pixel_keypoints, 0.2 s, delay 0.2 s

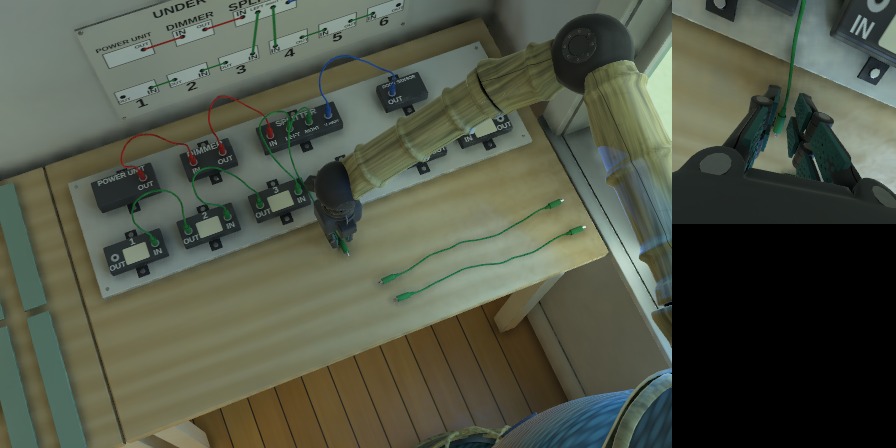R 3 15 1635, -1 36 93, 90 -41 16, 20. Camera 1571, 0 -35 -94

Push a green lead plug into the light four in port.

R501481509492519508509507508
